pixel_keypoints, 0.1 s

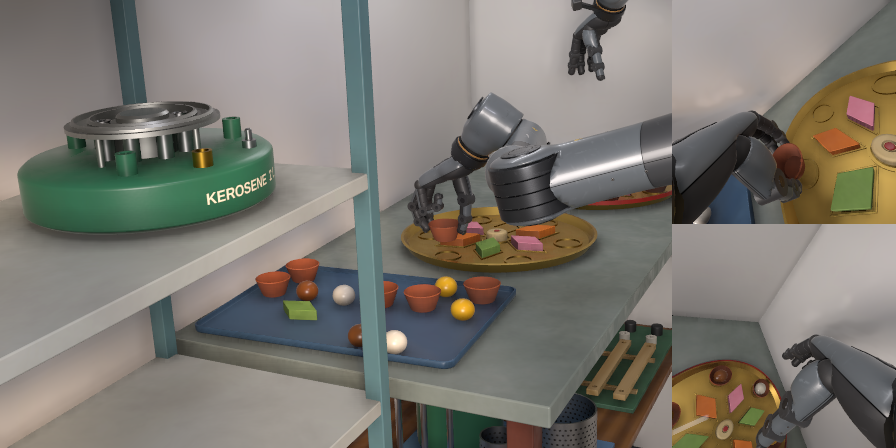R 538 -325 2089, 7 96 27, -18 -25 95, 96, tips 17 -13 122, 29 106 123, 6 107 125, -18 107 121. L 190 0 1716, 6 96 29, 83 11 -55, 48, tips 17 -14 123, 26 -79 124, 6 -78 124, -13 -41 61. Base. Camera 568, -7 -96 -29

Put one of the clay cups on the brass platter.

R749186500 L605403502622505504595499499t500495500i500503500m500504499r500500500 B500500500
